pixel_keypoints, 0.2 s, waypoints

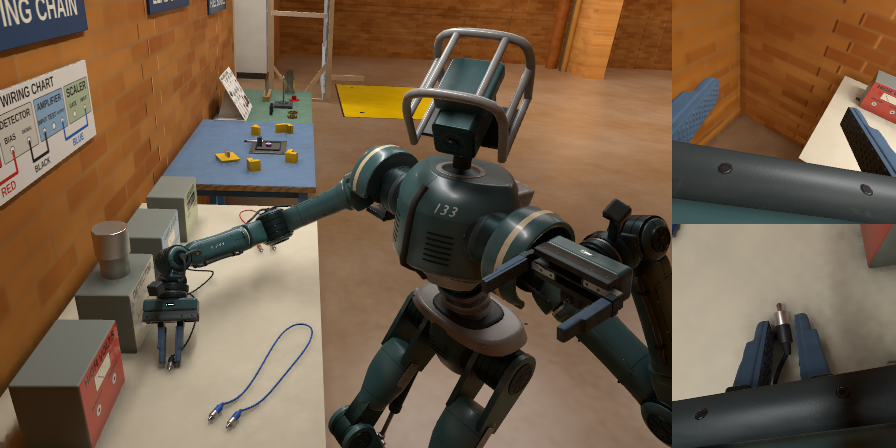R -349 280 1097, 6 96 -28, -99 2 -14, 21. L 233 99 639, -86 39 -34, -48 -35 80, 110. Base. Camera 755, 5 -90 -43

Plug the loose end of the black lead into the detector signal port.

R336612500339695498330697501 B500500500
